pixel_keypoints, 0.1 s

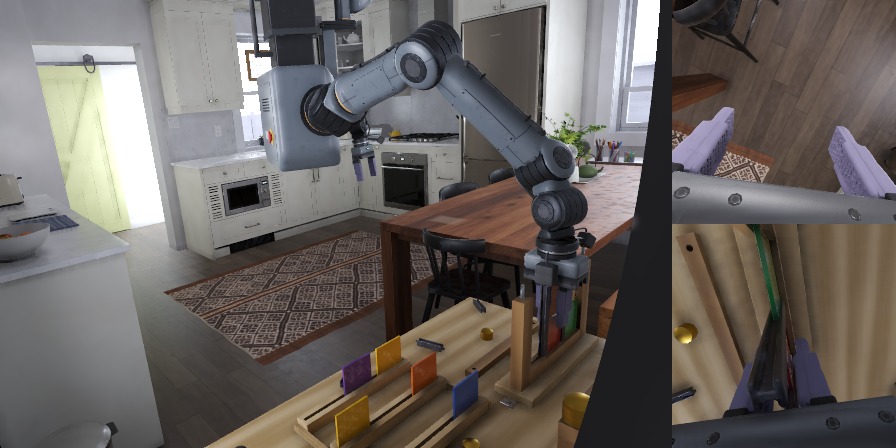R 404 173 837, 8 96 26, 65 15 -75, 24. L 128 -199 1844, 20 96 20, -58 28 -77, 94. Base. Camera 520, -8 -96 -26

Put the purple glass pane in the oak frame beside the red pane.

R717544499703629499726640499 B500500500
